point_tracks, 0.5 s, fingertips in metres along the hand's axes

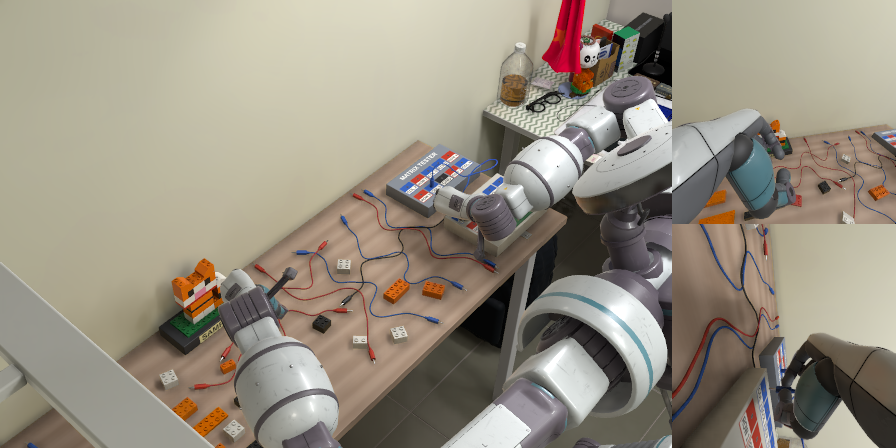R 315 -51 2225, 31 -5 95, -88 -38 27, 0, tips 25 44 133, 28 69 136, 9 56 79. L -133 153 1719, 39 30 87, 74 45 -50, 8, tips 25 -38 133, 26 -78 135, 9 -54 93. Camera 1560, -1 -73 -68
0: (450.2, 204.4, 2.111)
1: (462.5, 204.3, 2.222)
2: (455.2, 201.3, 2.228)
3 thumb: (0.025, 0.044, 0.133)
4 index: (0.028, 0.069, 0.136)
5 middle: (0.009, 0.056, 0.079)
10: (237.5, 286.3, 1.615)
11: (272.5, 304.5, 1.712)
12: (262.5, 297.5, 1.726)
13 thumb: (0.025, -0.038, 0.133)
14 index: (0.026, -0.078, 0.135)
15 middle: (0.009, -0.054, 0.093)

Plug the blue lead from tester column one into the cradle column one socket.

0: (450.1, 207.8, 2.117)
1: (463.1, 206.1, 2.228)
2: (455.8, 203.2, 2.233)
3 thumb: (0.026, 0.048, 0.131)
4 index: (0.028, 0.065, 0.134)
5 middle: (0.009, 0.056, 0.078)
10: (237.5, 286.3, 1.615)
11: (272.6, 304.6, 1.712)
12: (262.5, 297.4, 1.726)
13 thumb: (0.024, -0.037, 0.133)
14 index: (0.026, -0.078, 0.136)
15 middle: (0.008, -0.054, 0.094)
